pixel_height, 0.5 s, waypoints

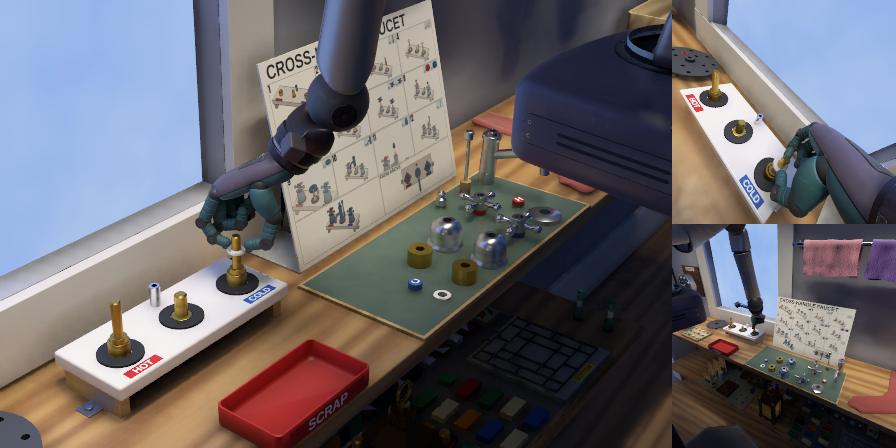R -118 637 1131, -6 99 -16, -98 -2 21, 9, tips 18 30 107, 18 63 108, 7 44 68, -10 42 60, -21 40 54. Base. Camera 734, 1 47 88, 100 -1 0

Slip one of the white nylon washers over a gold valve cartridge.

R237260082500500500496t499502499i500497498m500500500r500500501l500500501 B500500500
